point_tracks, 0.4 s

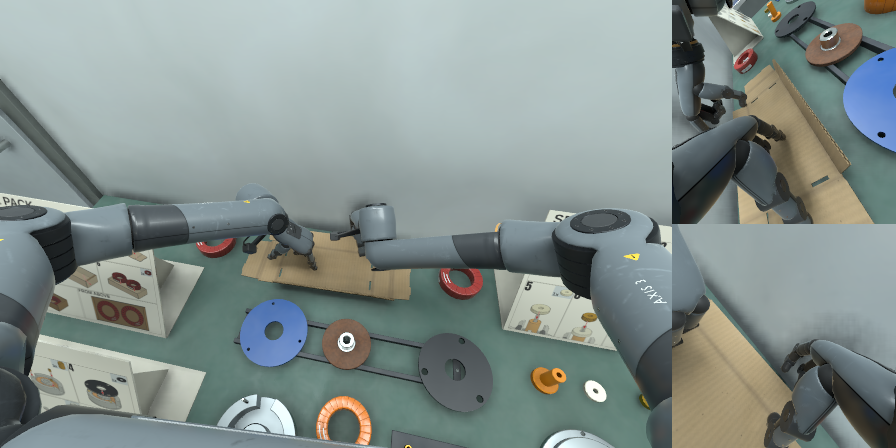R 64 45 828, 2 66 76, -8 -75 65, 39, tips 17 9 116, 27 84 117, 6 44 75, -13 40 67. L -112 94 801, -23 55 81, -97 -18 -15, 70, tips 17 13 122, 29 -105 124, 6 -44 75, -13 -40 67. Base. Head 6 52. Camera 718, 0 -62 -79
0: (360.0, 209.5, 0.738)
1: (359.5, 248.1, 0.809)
2: (356.8, 231.3, 0.848)
3: (0.017, 0.009, 0.116)
4: (0.027, 0.084, 0.117)
5: (0.006, 0.044, 0.075)
6: (-0.013, 0.040, 0.067)
10: (298.8, 235.2, 0.704)
11: (275.9, 255.6, 0.794)
12: (309.7, 261.0, 0.808)
13: (0.017, 0.013, 0.122)
14: (0.029, -0.105, 0.124)
15: (0.006, -0.044, 0.075)
16: (-0.013, -0.040, 0.067)
base: (0.000, 0.000, 0.000)
head: (0.103, 0.908)

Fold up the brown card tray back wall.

0: (358.8, 214.9, 0.756)
1: (358.4, 252.3, 0.827)
2: (355.8, 235.6, 0.866)
10: (299.0, 240.5, 0.714)
11: (275.0, 259.5, 0.802)
12: (306.6, 265.7, 0.817)
13: (0.018, 0.013, 0.121)
14: (0.028, -0.097, 0.126)
15: (0.006, -0.043, 0.075)
head: (0.101, 0.906)
